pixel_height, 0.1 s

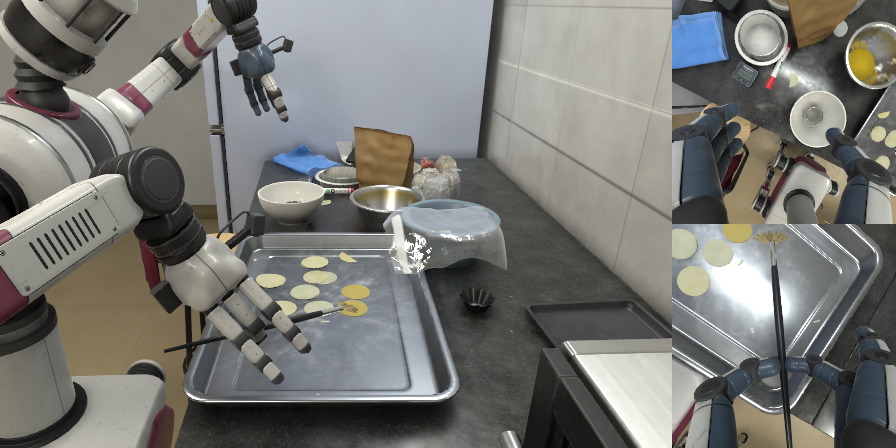R -107 383 537, 42 90 14, 62 -17 -76, 3, tips 0 -12 128, 23 84 142, 0 8 130, -23 89 140. L -141 225 1180, 29 95 14, 44 0 -90, 99, tips 0 59 145, 23 -58 147, 0 -58 146, -23 -58 147. Camera 460, 0 40 92, 100 0 0

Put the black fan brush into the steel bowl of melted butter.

R250332081500499500497t500505497i500496502m500493496r500499500 L273109235500500500501t500500500i500500500m500501500r500500500
